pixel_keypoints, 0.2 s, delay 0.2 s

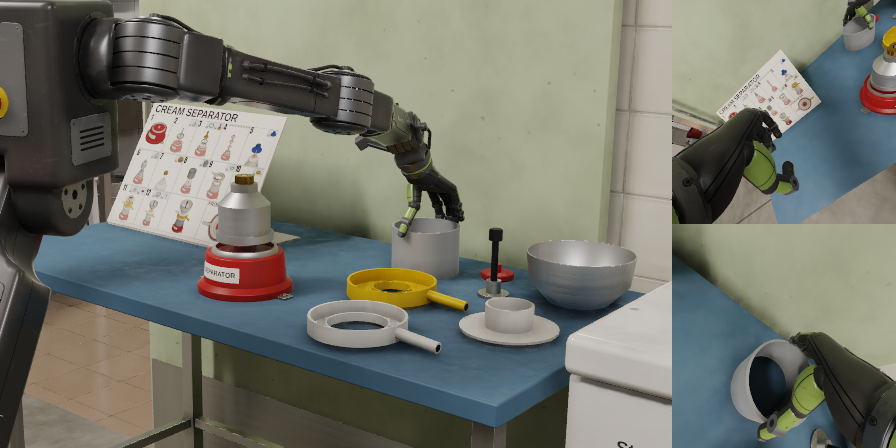R 168 10 1958, -1 98 22, 62 -16 76, 96, tips 16 -26 114, 21 113 120, 4 113 122, -13 110 120, -28 106 101. L -469 -224 1914, -1 98 21, -72 14 -69, 25, tips 16 -19 106, 17 -74 107, 7 -43 74, -10 -40 66, -21 -40 59. Base. Camera 524, 1 -98 -22

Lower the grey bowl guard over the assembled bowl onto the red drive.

R583353488567455487596441491t499513506i499488504m500491503r501493502l500497502 L245221500236320499259318501m500500500r500500500l500500500 B500500500
